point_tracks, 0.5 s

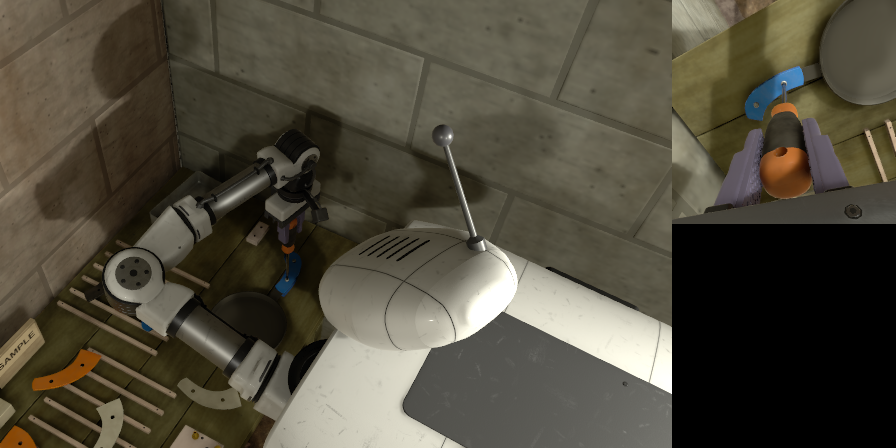R -93 15 1365, -10 64 76, -63 54 -55, 30. Base. Camera 1237, 9 -65 -76
0: (292.7, 190.4, 1.274)
1: (297.6, 223.8, 1.379)
2: (281.0, 237.4, 1.351)
base: (0.000, 0.000, 0.000)

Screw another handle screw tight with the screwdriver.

0: (293.1, 191.4, 1.277)
1: (299.9, 230.2, 1.372)
2: (280.0, 232.2, 1.364)
